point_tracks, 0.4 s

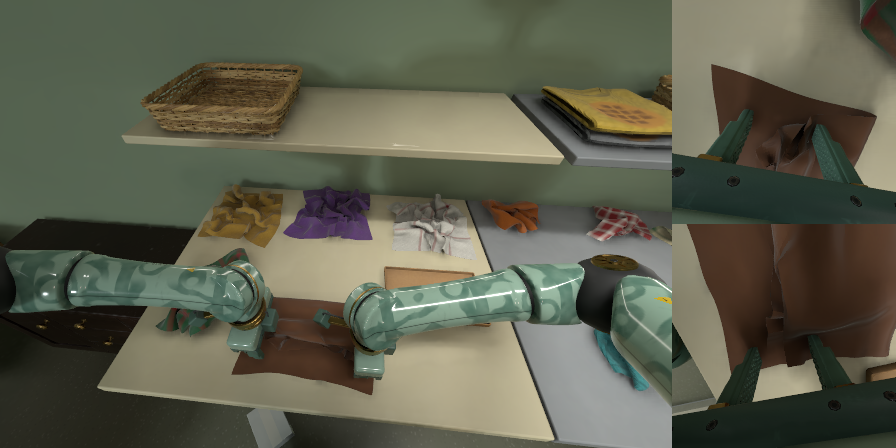R 58 269 535, 0 66 75, 8 -75 66, 53. L -156 239 563, 1 66 76, 9 -75 65, 66. Base. Head 6 46. Camera 1406, 0 -70 -72
0: (368.8, 334.9, 0.445)
1: (363.1, 375.3, 0.511)
2: (363.6, 336.8, 0.559)
10: (247.9, 312.1, 0.473)
11: (267.6, 314.8, 0.591)
12: (256.6, 356.2, 0.535)
base: (0.000, 0.000, 0.000)
head: (0.098, 0.800)

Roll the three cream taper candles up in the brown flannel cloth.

0: (368.6, 340.3, 0.440)
1: (362.9, 380.5, 0.506)
2: (363.4, 341.0, 0.554)
10: (246.2, 318.4, 0.468)
11: (266.4, 319.6, 0.587)
12: (255.1, 362.0, 0.531)
